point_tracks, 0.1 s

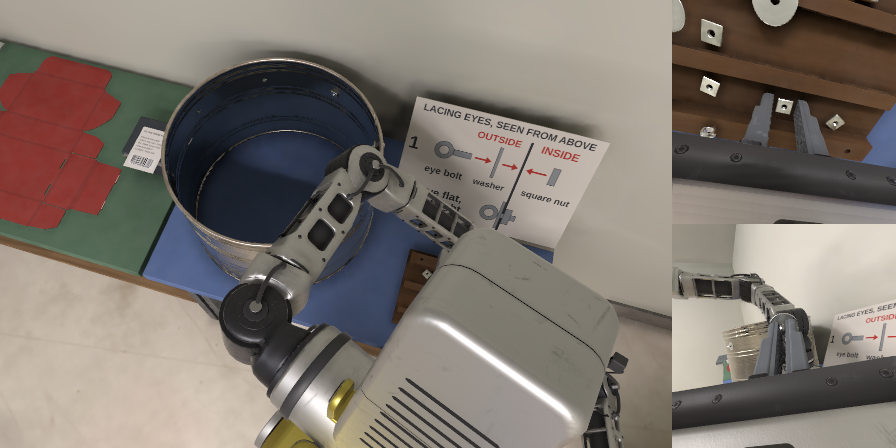R 365 150 923, -59 -78 -20, 73 -63 28, 6. L 263 133 1142, -1 41 91, -96 -26 11, 25. Base. Camera 1117, 1 -41 -91
0: (570.2, 354.3, 0.948)
1: (532.5, 311.0, 0.920)
2: (541.3, 301.3, 0.927)
10: (465.9, 264.6, 1.032)
11: (443.2, 279.8, 1.144)
12: (462.8, 285.3, 1.140)
base: (0.000, 0.000, 0.000)

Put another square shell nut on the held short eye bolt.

0: (570.2, 354.3, 0.948)
1: (533.5, 309.9, 0.920)
2: (540.3, 302.4, 0.926)
10: (465.8, 264.6, 1.033)
11: (448.5, 281.3, 1.143)
12: (457.3, 283.8, 1.141)
